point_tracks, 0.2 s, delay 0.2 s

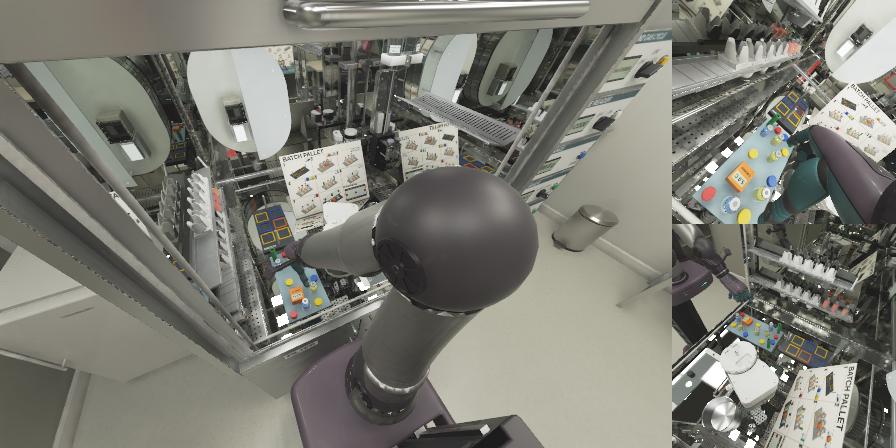R -120 140 694, 0 70 72, -54 -60 59, 72, tips 15 -12 123, 16 106 124, 6 44 74, -10 40 66, -21 39 60. Base. Camera 784, 0 -70 -72
0: (290.9, 243.7, 0.608)
1: (303.2, 279.3, 0.667)
2: (290.1, 258.0, 0.721)
3: (0.015, -0.012, 0.123)
4: (0.016, 0.106, 0.124)
5: (0.006, 0.044, 0.074)
6: (-0.010, 0.040, 0.066)
7: (-0.021, 0.039, 0.060)
base: (0.000, 0.000, 0.000)

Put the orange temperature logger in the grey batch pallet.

0: (291.8, 244.4, 0.608)
1: (304.0, 279.9, 0.667)
2: (290.8, 258.5, 0.720)
4: (0.015, 0.105, 0.124)
base: (0.008, 0.010, -0.017)
